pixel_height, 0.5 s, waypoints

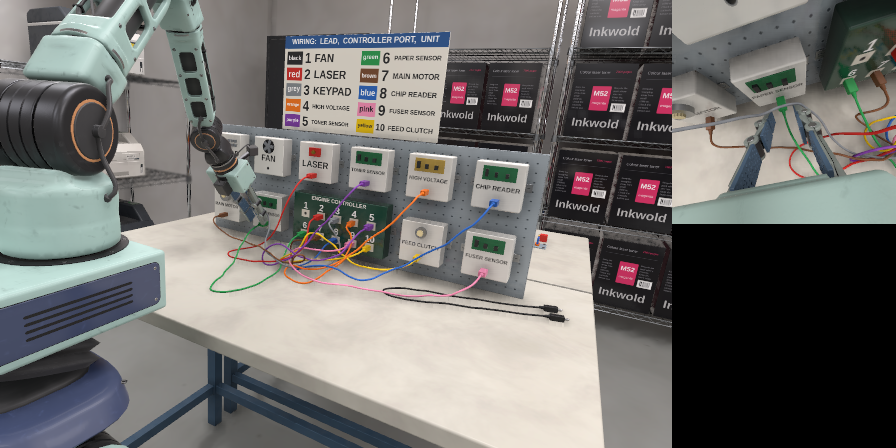R -200 278 1138, 31 78 54, 87 0 -50, 35. Base. Camera 369, 2 24 97, 100 -7 0

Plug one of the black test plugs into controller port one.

R217210128491511505499 B500500500
